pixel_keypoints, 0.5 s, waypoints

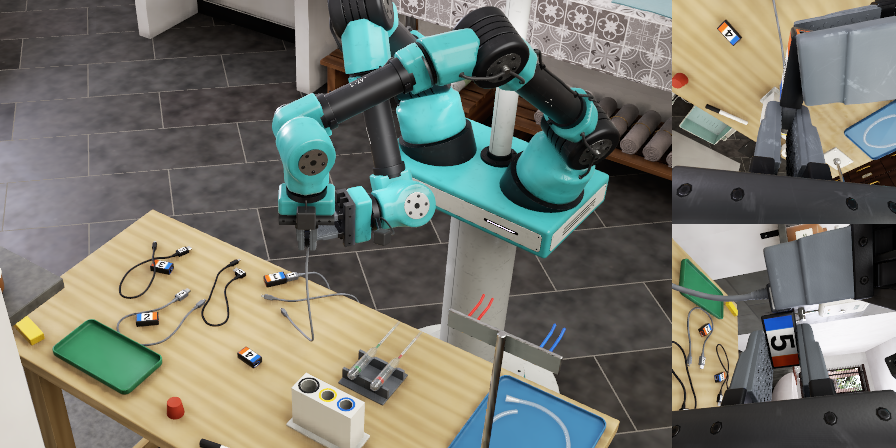R -40 2 1766, -94 21 -27, 0 -79 -61, 24. L -51 26 1716, -1 78 62, 100 1 0, 9. Camera 1362, 0 -79 -61

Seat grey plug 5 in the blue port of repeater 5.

R538480500477507495477494504 L470440498477522499465522499
